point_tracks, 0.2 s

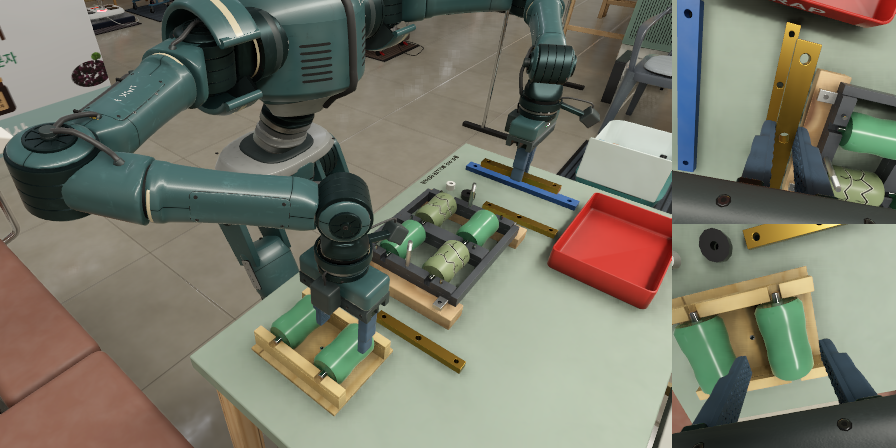R 10 145 639, 1 78 62, 76 40 -51, 64. L 357 -102 896, 0 78 62, -65 47 -59, 17. Base. Camera 600, -1 -78 -62
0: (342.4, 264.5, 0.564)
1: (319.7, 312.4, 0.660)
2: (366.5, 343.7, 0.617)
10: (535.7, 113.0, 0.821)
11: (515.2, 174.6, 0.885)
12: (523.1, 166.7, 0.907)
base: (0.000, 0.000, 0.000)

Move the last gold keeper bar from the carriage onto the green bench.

0: (342.3, 264.7, 0.564)
1: (319.6, 312.5, 0.661)
2: (366.4, 343.8, 0.618)
10: (547.0, 120.6, 0.855)
11: (527.1, 178.9, 0.920)
12: (533.5, 172.2, 0.939)
